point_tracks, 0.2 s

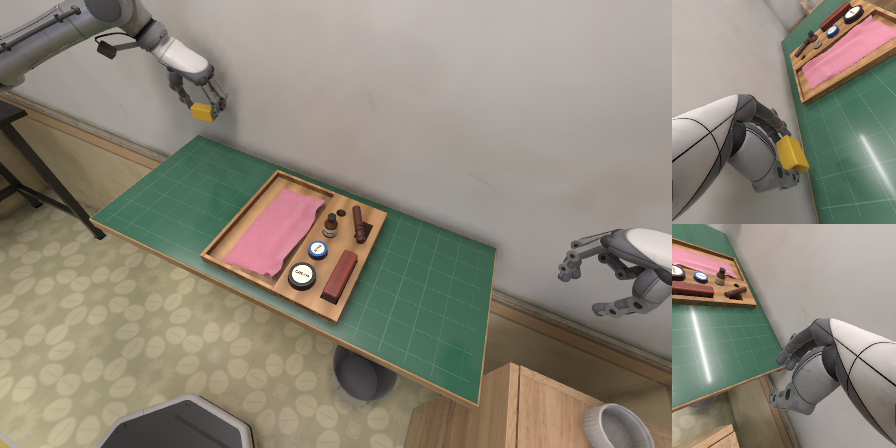R 363 95 439, -9 62 78, -27 -77 57, 39, tips 14 23 134, 26 78 136, 7 79 135, -11 43 71. L -320 -280 728, -7 49 87, -98 -19 3, 45, tips 14 -20 134, 26 -81 135, 7 -81 135, -11 -47 60. Base. Camera 574, 9 -62 -78
0: (663.8, 241.8, 0.345)
1: (601.6, 307.8, 0.422)
2: (571.1, 271.2, 0.455)
3: (0.014, 0.023, 0.134)
4: (0.026, 0.078, 0.136)
5: (0.007, 0.079, 0.135)
6: (-0.011, 0.043, 0.071)
10: (183.7, 58.2, 0.624)
11: (188.8, 103.9, 0.729)
12: (215.0, 108.6, 0.728)
13: (0.014, -0.020, 0.134)
14: (0.026, -0.081, 0.135)
15: (0.007, -0.081, 0.135)
16: (-0.011, -0.047, 0.060)
base: (0.000, 0.000, 0.000)

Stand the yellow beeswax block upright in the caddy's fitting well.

0: (663.8, 241.7, 0.345)
1: (601.6, 307.6, 0.422)
2: (571.1, 271.1, 0.455)
10: (204.2, 64.6, 0.606)
11: (207.9, 111.8, 0.708)
12: (229.6, 113.8, 0.712)
13: (0.015, -0.039, 0.130)
14: (0.024, -0.070, 0.134)
15: (0.007, -0.072, 0.133)
16: (-0.011, -0.046, 0.060)
